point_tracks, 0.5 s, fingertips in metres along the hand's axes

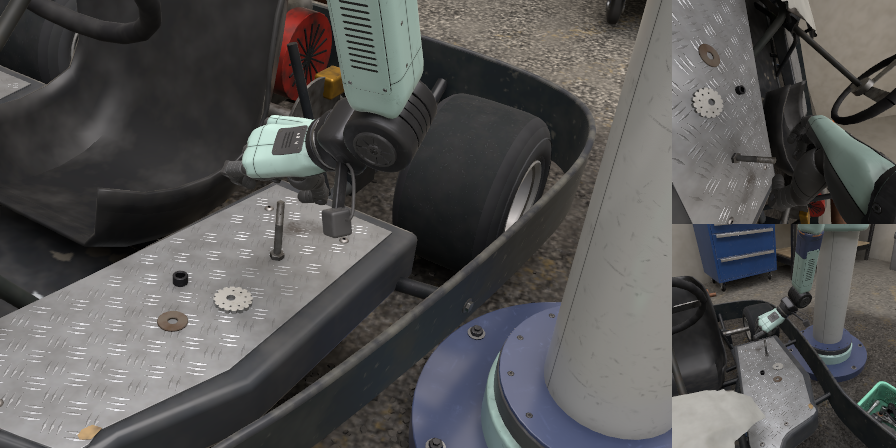R -71 -38 1004, -5 36 93, -97 -23 4, 33, tips 16 14 109, 15 80 110, 7 43 74, -10 40 66, -21 39 60. Camera 926, 3 -78 -63
0: (274.1, 147.4, 0.892)
1: (297.4, 196.8, 1.003)
2: (254.8, 186.6, 1.005)
3 thumb: (0.016, 0.014, 0.109)
4 index: (0.015, 0.080, 0.110)
5 middle: (0.007, 0.043, 0.074)
6 ring: (-0.010, 0.040, 0.066)
7 little: (-0.021, 0.039, 0.060)

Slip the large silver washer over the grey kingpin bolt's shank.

0: (267.0, 117.2, 0.874)
1: (286.1, 200.8, 0.961)
2: (246.0, 183.5, 0.973)
3 thumb: (0.016, 0.013, 0.109)
4 index: (0.016, 0.080, 0.109)
5 middle: (0.007, 0.044, 0.074)
